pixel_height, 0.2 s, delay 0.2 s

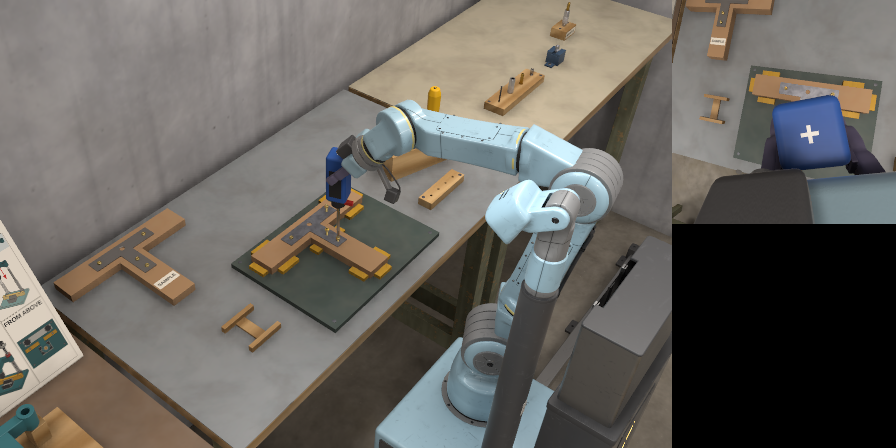R 6 904 1157, -62 75 22, 33 0 94, 42. Base. Camera 1107, 1 66 75, 100 -1 0

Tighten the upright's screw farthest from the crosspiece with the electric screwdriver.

R332179195498502500490
